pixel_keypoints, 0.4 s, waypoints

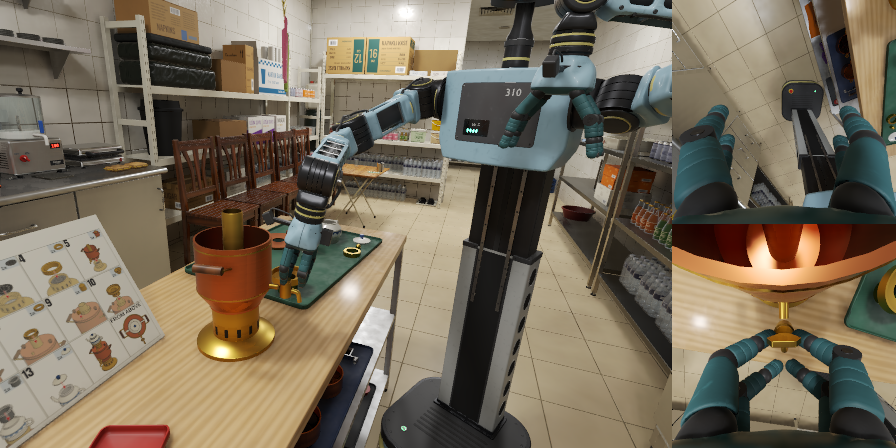R -85 112 766, -24 91 33, 16 -30 94, 15, tips 19 -15 131, 19 16 131, -19 9 129, -19 -9 129. L 354 -132 612, -5 95 31, -71 -25 66, 112, tips 19 66 131, 19 -66 131, -19 -66 131, -19 66 131. Base. Camera 510, 5 -95 -31

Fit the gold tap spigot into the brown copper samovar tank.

R470501500454591480462569520t500480499i500520499m500520501r500480502 L728264500671374500757387500 B500500500
